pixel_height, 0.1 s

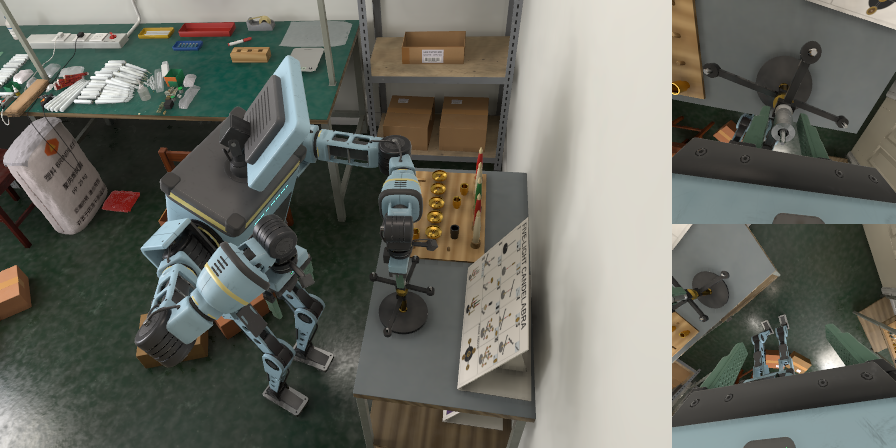R -227 1031 735, 0 100 0, -58 0 -82, 110. L 33 1256 927, 0 100 1, -22 1 -98, 41. Base. Camera 1445, -9 73 67, 99 12 0

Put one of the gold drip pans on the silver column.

R293293413500500500500 L401275195
